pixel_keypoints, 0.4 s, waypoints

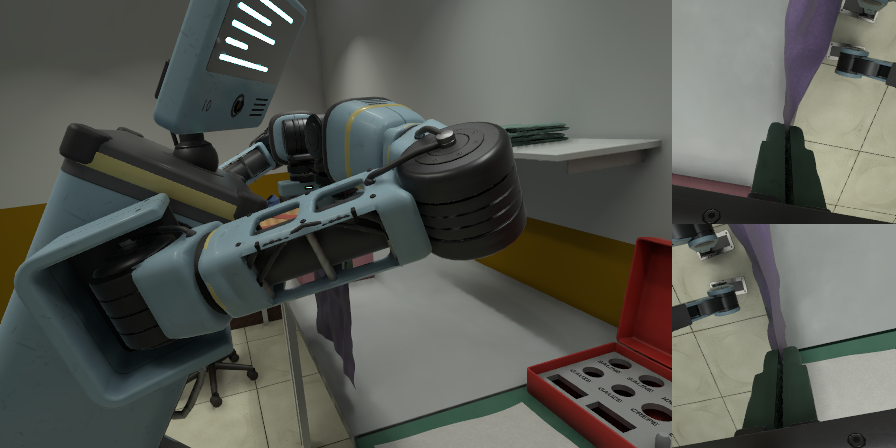R 13 67 695, 8 97 24, 96 -14 25, 2. L -51 24 901, 9 97 24, -96 16 -25, 2. Base. Camera 466, -10 -97 -24

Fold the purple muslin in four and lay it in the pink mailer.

R499448497500557498510554496 L467429498470514499477512497 B500500500
